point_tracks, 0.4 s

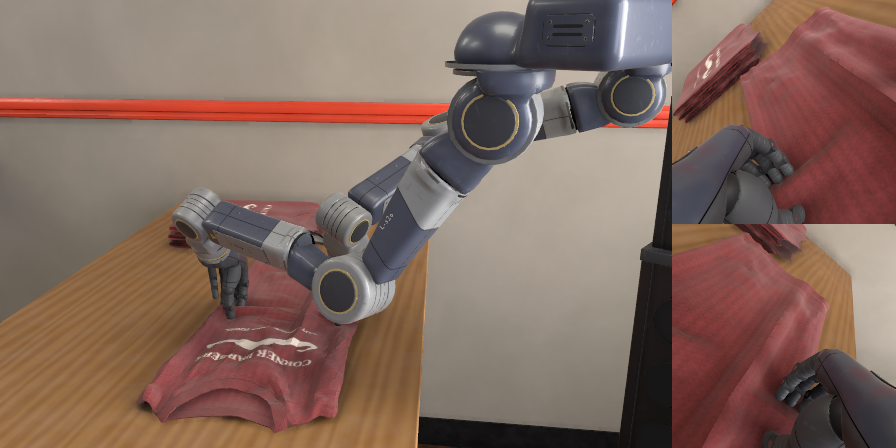R 8 159 1217, -3 96 28, 15 -28 95, 33, tips 15 20 124, 21 67 125, 4 69 125, -13 67 122, -27 70 109. L -187 152 1245, 0 96 28, -15 28 -95, 31, tips 15 -22 125, 21 -67 126, 4 -67 125, -12 -67 122, -28 -68 109. Base. Camera 1309, 0 -96 -28
0: (341.5, 248.3, 1.183)
1: (337.3, 317.4, 1.192)
2: (341.4, 305.6, 1.242)
3: (0.015, 0.020, 0.124)
4: (0.021, 0.067, 0.125)
5: (0.004, 0.069, 0.125)
6: (-0.013, 0.067, 0.122)
7: (-0.027, 0.070, 0.109)
10: (230.8, 243.5, 1.211)
11: (229.8, 310.9, 1.221)
12: (237.7, 300.0, 1.269)
13: (0.015, -0.022, 0.125)
14: (0.021, -0.067, 0.126)
15: (0.004, -0.067, 0.125)
16: (-0.012, -0.067, 0.122)
17: (-0.028, -0.068, 0.109)
base: (0.000, 0.000, 0.000)

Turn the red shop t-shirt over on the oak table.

0: (341.8, 250.3, 1.184)
1: (338.3, 317.7, 1.200)
2: (341.3, 309.1, 1.236)
3: (0.015, 0.028, 0.125)
4: (0.021, 0.060, 0.126)
5: (0.004, 0.063, 0.125)
6: (-0.013, 0.058, 0.122)
7: (-0.027, 0.062, 0.109)
10: (231.3, 246.5, 1.213)
11: (231.7, 312.1, 1.230)
12: (237.1, 304.8, 1.263)
13: (0.015, -0.031, 0.124)
14: (0.021, -0.058, 0.125)
15: (0.004, -0.059, 0.126)
16: (-0.012, -0.059, 0.122)
17: (-0.028, -0.059, 0.109)
